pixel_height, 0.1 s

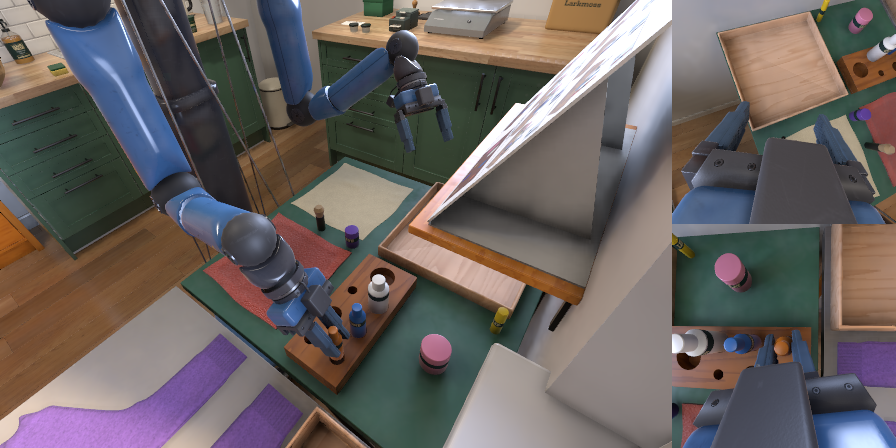R -39 521 284, 48 84 -25, -47 0 -89, 24. L 191 425 735, 24 76 -60, -93 0 -37, 94. Base. Camera 608, -5 68 74, 100 7 0

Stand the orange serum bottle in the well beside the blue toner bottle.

R332340084499500498493 L428140183 B500500500
